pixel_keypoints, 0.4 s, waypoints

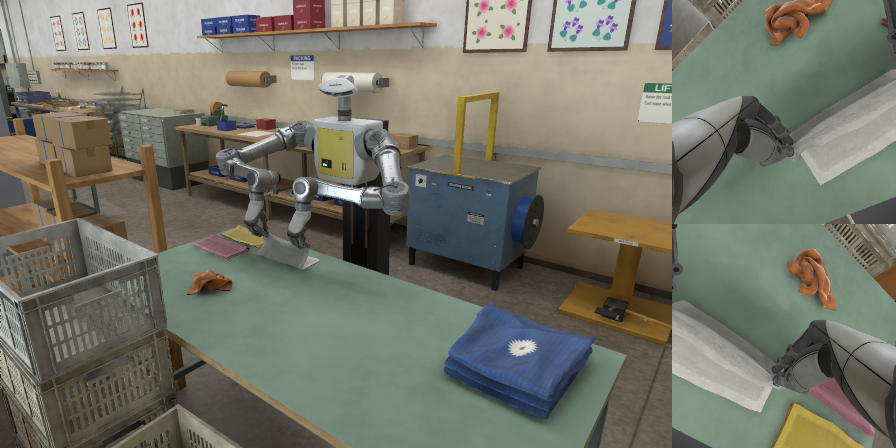R -301 38 1988, 30 72 63, -54 67 -51, 0, tips 17 40 135, 26 55 136, 5 54 135, -11 52 132. L -129 78 1869, 29 72 63, 54 -67 51, 0, tips 18 -48 134, 24 -63 135, 6 -49 134, -11 -52 131. Base. Camera 1600, -1 -94 -33

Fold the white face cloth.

R420485511434512513431516513t505535484i494480491m500490495r500500500 L462499516474526517471531518t503471485i498517493m500507496r500500500 B500500500
